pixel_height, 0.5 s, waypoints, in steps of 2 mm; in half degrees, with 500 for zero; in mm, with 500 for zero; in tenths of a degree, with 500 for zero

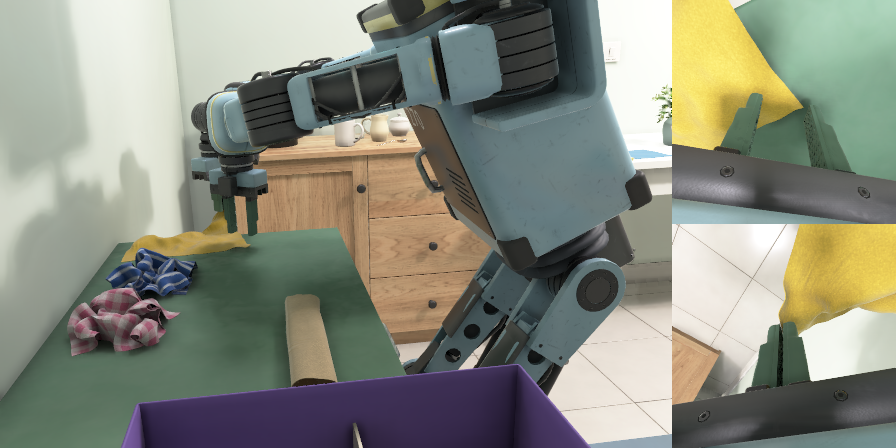R -288 336 1335, 1 100 0, -54 0 -84, 2. L -204 334 1136, 0 100 0, 89 0 -47, 41. Base. Camera 1153, -1 28 96, 100 4 0

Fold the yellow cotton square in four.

R219205408500500500501 L241227409500500500485 B500500500
